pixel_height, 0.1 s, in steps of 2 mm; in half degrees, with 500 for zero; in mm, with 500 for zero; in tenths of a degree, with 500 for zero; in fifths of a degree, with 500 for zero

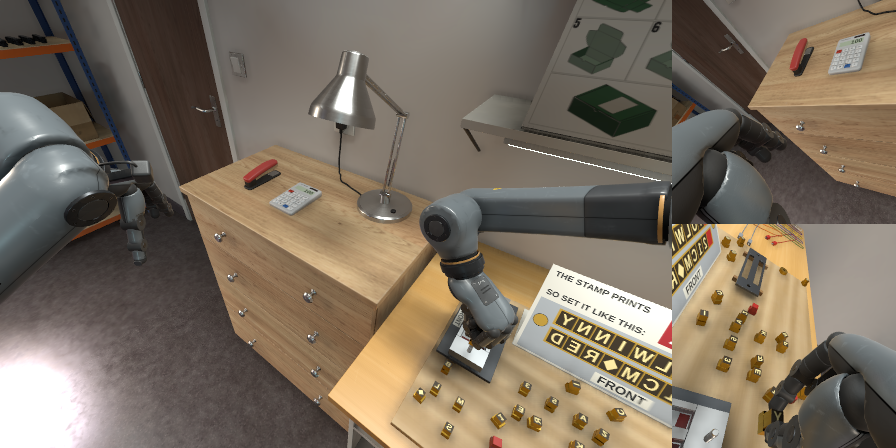R 247 484 305, 0 100 0, 55 0 -84, 0, tips 17 36 123, 25 59 124, 6 45 64, -14 43 57. L -299 312 385, 0 100 0, 18 0 -98, 96, tips 17 13 122, 29 -106 123, 6 -107 125, -18 -107 121. Base. Head -11 38. Camera 1493, 0 61 79, 100 0 0

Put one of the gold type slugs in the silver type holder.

R477336505500500500501t503511497i499490496m500500500r500500500 L148231591500500500500 B522499466
